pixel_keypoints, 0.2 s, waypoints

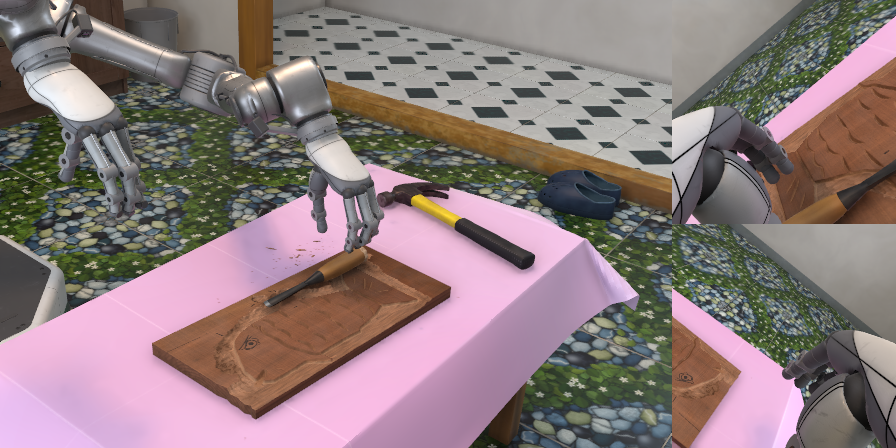R -282 -47 992, -4 88 47, 78 32 -54, 104, tips 9 -10 133, 25 112 135, 7 113 135, -11 113 131. L 1 14 1268, -4 88 47, -71 -35 61, 53, tips 13 -16 134, 25 -85 136, 6 -85 135, -11 -86 131. Camera 704, 3 -88 -47

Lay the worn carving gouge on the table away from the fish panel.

R256298500236418500299463500 L503425508484518506516541509t500497500i500502500m500500500r500502500
